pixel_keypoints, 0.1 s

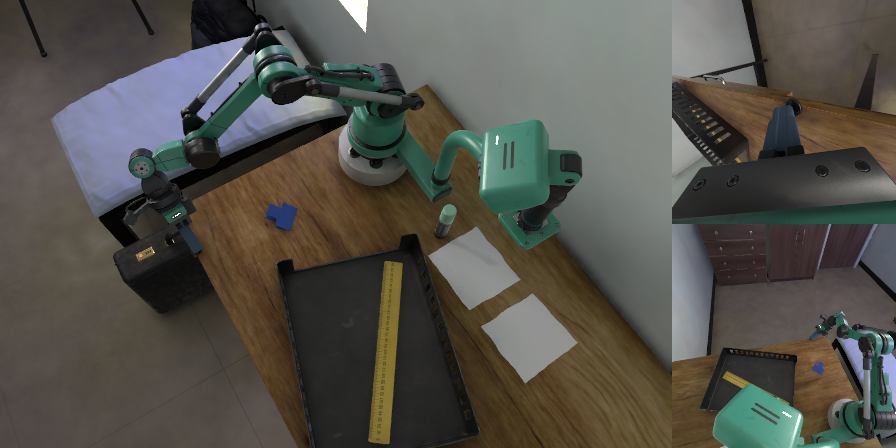R -259 38 995, 34 77 53, -48 -34 81, 0. Camera 938, 0 -43 -91

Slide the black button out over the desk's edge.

R316442503353527489351522490
